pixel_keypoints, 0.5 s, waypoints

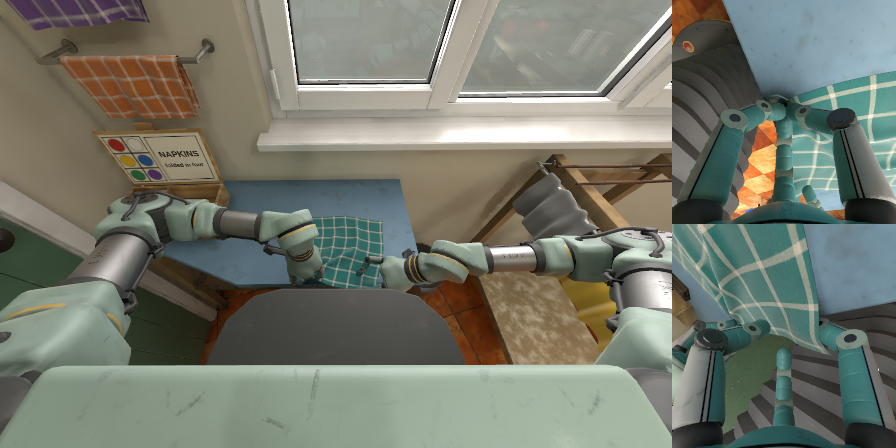R 75 162 617, -67 36 66, 25 93 -25, 32, tips 0 -25 146, 20 12 146, -20 12 146. L -80 148 638, 0 58 82, -26 -79 56, 1, tips 0 11 144, 7 -2 144, -7 -3 144. Base. Head 0 54. Camera 619, 0 -58 -82

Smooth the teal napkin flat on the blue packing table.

R564572499524574498529597501t500504499i497498499m503498499 L466547501470573497472579505t500489494i484507490m514508490 B500500500
